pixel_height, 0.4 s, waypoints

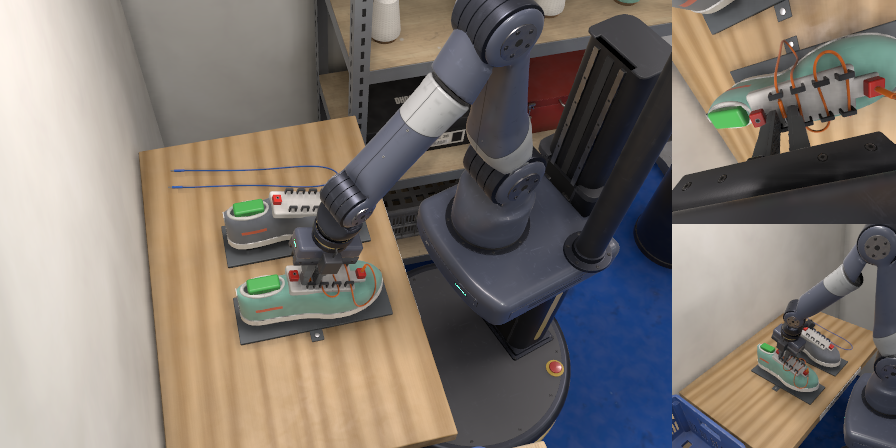R -46 1110 645, -29 96 -6, 93 29 21, 12. Base. Camera 1239, 0 83 56, 100 0 0

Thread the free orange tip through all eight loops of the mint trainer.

R308268129500500500500 B500500500
